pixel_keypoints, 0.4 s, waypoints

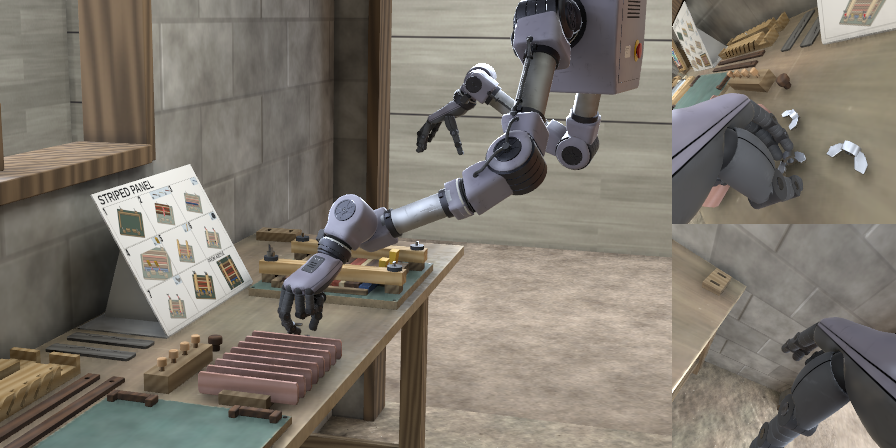R 285 -204 2797, -1 98 20, -89 -10 45, 96, tips 15 -12 123, 26 105 124, 5 106 125, -16 106 122, -40 102 103. L -62 189 1902, -1 98 19, 80 -11 59, 28, tips 15 -24 124, 22 -69 125, 5 -65 123, -11 -40 66, -27 -37 59. Base. Camera 597, 1 -98 -20

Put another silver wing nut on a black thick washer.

R604322500t500500500i500500500r500500500 L463563498474652499451659497t500500500i500500500m500493503r500500500l500500500 B500500500
